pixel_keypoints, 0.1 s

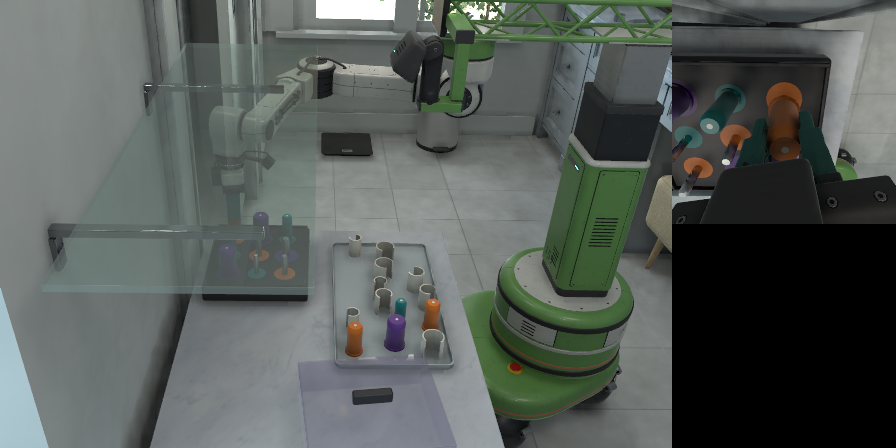R -246 -32 1577, -3 85 52, -22 -51 83, 30. Base. Camera 929, 3 -85 -53

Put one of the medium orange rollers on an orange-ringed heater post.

R396427509398496517398489501 B500500500
